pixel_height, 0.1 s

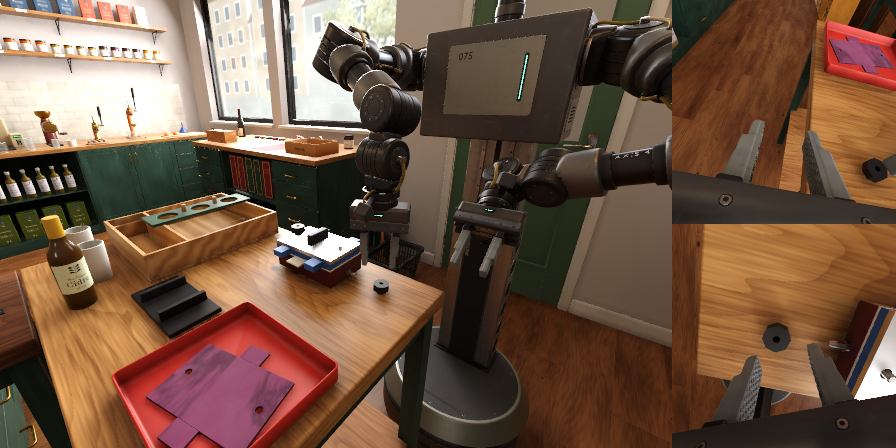R 82 308 551, 0 100 0, -97 0 26, 46. L 228 272 466, -54 54 -65, -77 0 64, 38. Camera 382, -1 38 92, 100 2 0

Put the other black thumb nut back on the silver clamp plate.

R381269053500491500500 L468263110
